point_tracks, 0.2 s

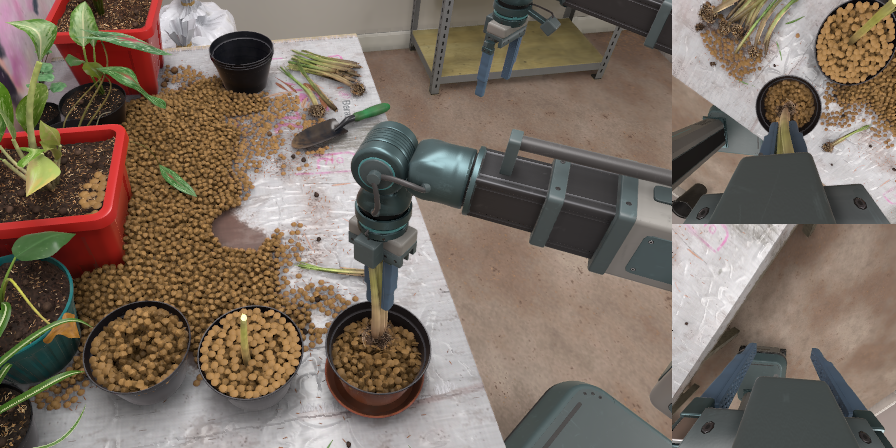R 326 -295 1146, 0 67 74, 73 -51 46, 80. L 62 103 786, 3 75 66, -78 -40 48, 14. Camera 892, 0 -67 -74
0: (506.2, 26.1, 1.057)
1: (478.0, 89.9, 1.123)
2: (506.8, 70.9, 1.169)
10: (381.4, 233.6, 0.706)
11: (369.3, 290.2, 0.794)
12: (389.0, 301.4, 0.778)

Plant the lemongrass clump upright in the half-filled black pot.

10: (387.9, 234.3, 0.705)
11: (376.2, 291.6, 0.792)
12: (393.5, 301.5, 0.777)
